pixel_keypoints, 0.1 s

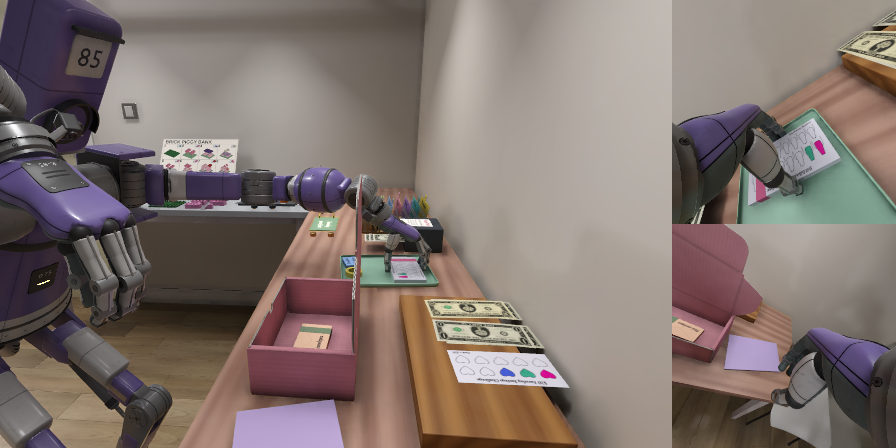R -223 71 353, 0 96 29, 94 10 -34, 30, tips 15 25 124, 21 69 125, 4 69 125, -12 70 122. L 177 107 925, 5 96 29, -100 6 -2, 75, tips 15 -4 126, 21 -93 127, 4 -94 126, -13 -92 122. Base. Camera 1170, 0 -96 -29

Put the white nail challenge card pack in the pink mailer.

R248426500253601502293615498t500500500i500500500m500500500r500500500 L570497501551564501585563502t500501500i500500499m500500500r500500500 B500500500
